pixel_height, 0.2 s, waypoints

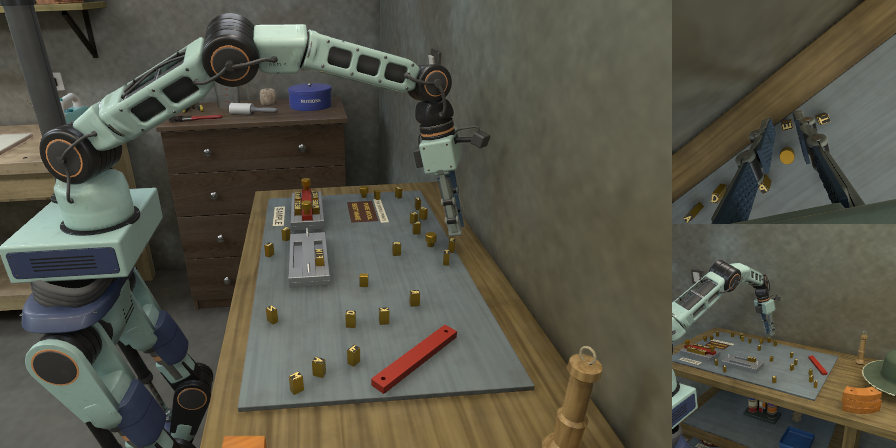R 228 439 894, 23 97 -8, -33 0 -94, 28. Base. Camera 517, -1 44 90, 100 3 0

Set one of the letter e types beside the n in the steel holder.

R455222076500500499499 B500500500
